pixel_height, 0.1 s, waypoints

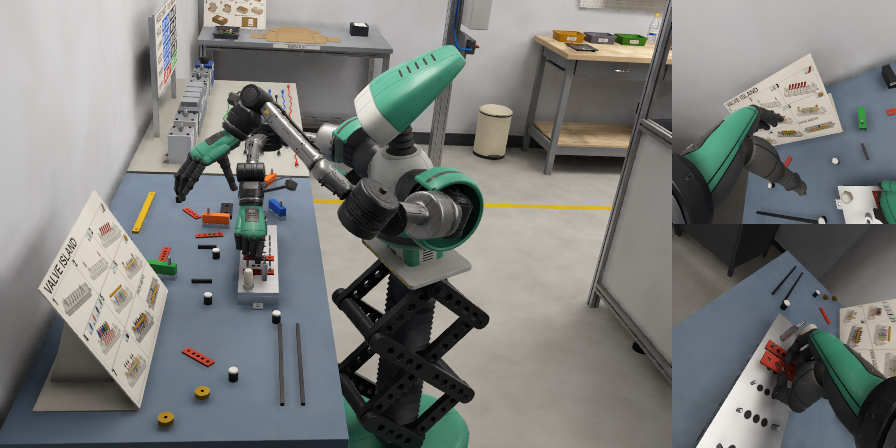R -141 846 1507, 1 100 1, 12 1 -99, 7, tips 17 31 106, 18 62 107, 6 45 63, -10 42 56, -22 41 51. L -238 595 1360, 0 100 0, 91 0 42, 96, tips 15 12 123, 21 -106 124, 4 -106 125, -13 -107 122, -28 -104 102. Base. Camera 897, 3 44 90, 100 -7 0

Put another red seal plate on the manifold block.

R256261045500500500493t500504497i501494497m500499501r500500500l501499501 L206188302
